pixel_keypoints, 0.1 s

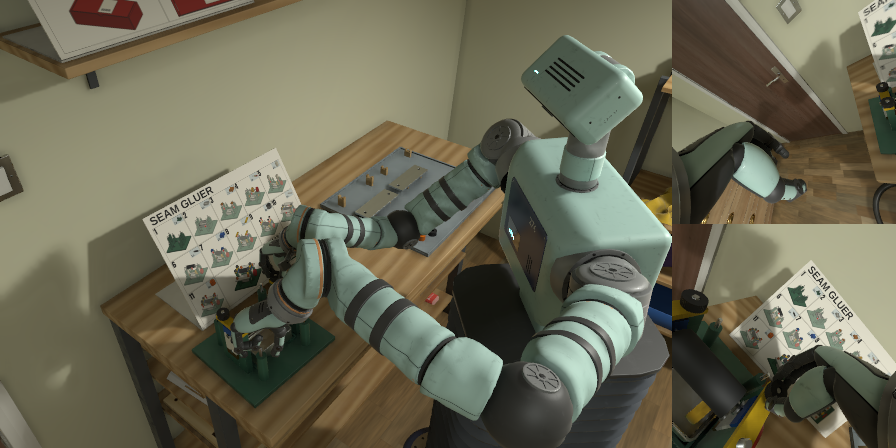R -137 115 1219, 1 80 60, -78 -37 50, 17, tips 13 24 104, 21 53 105, 5 54 105. L -116 191 810, 0 79 61, 100 -3 3, 21, tips 13 -16 104, 13 -62 105, 5 -37 62. Base. Camera 992, 0 -79 -61

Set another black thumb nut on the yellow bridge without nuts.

R435513500443578502435571498t499500500i500501500m500501500 L415604500434688500410689500t500500500i500500500m500500500 B500500500
